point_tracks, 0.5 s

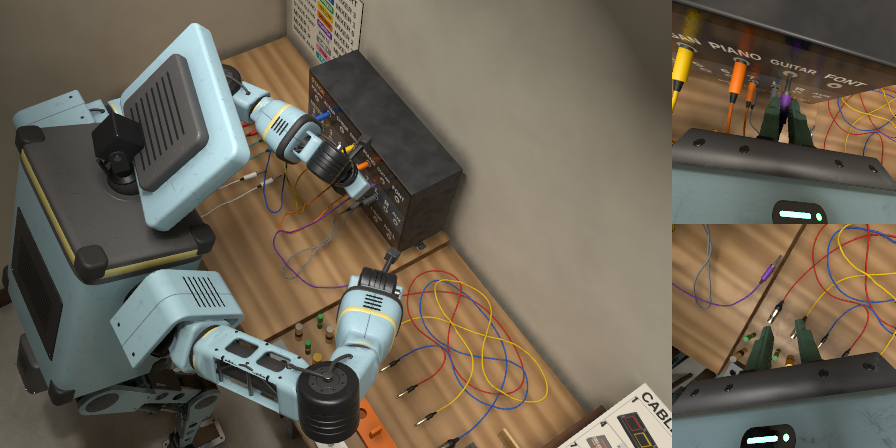R 83 163 1497, 3 19 98, 97 22 -7, 30. L 73 -88 1605, 43 20 88, 54 72 -43, 12. Base. Camera 1519, 5 -54 -84
0: (373.9, 290.9, 1.379)
1: (361.4, 293.2, 1.499)
2: (383.1, 298.4, 1.495)
10: (344.4, 172.8, 1.499)
11: (369.3, 190.9, 1.598)
12: (361.8, 181.5, 1.612)
base: (0.000, 0.000, 0.000)

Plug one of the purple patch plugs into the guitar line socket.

0: (373.9, 290.9, 1.379)
1: (361.4, 293.2, 1.499)
2: (383.1, 298.3, 1.496)
10: (355.7, 167.1, 1.510)
11: (378.4, 183.5, 1.611)
12: (373.6, 177.8, 1.619)
